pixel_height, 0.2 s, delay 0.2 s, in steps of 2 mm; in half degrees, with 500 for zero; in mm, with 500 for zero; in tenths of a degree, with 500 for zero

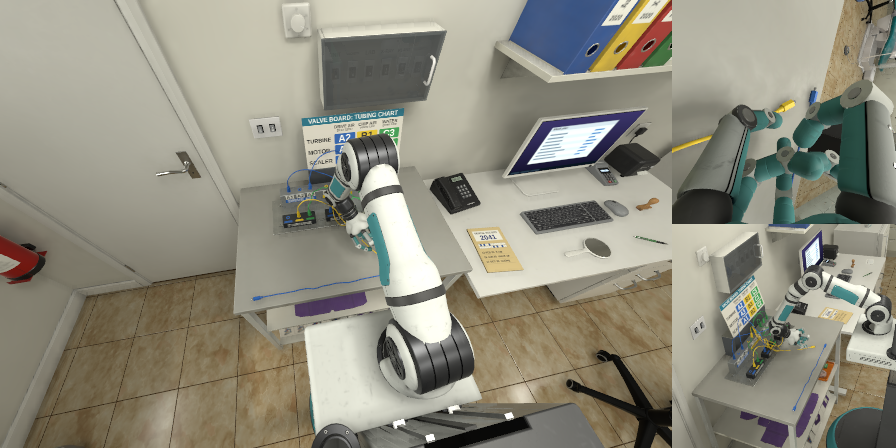R 148 835 510, 58 70 -41, -37 -22 -90, 27, tips 0 -17 145, 26 -8 108, 16 21 108, -12 17 147, 20 7 93. Base. Camera 1732, 0 81 59, 100 0 0

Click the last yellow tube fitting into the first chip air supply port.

R375247442500500500499t500500500i500500500m500500500r501500500l499500501 B500500500
